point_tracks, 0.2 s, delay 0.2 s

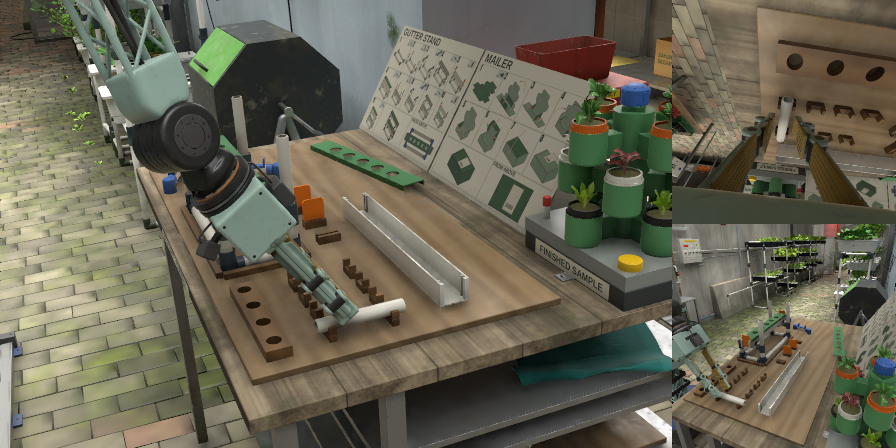R -2 111 1155, 59 64 49, -35 -35 87, 38. Base. Camera 628, -7 -92 -39
0: (282.7, 247.5, 1.096)
1: (340.6, 307.8, 1.130)
2: (326.9, 290.8, 1.180)
base: (0.000, 0.000, 0.000)

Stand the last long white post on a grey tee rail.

0: (295.4, 260.7, 1.110)
1: (352.5, 319.8, 1.143)
2: (338.5, 302.5, 1.194)
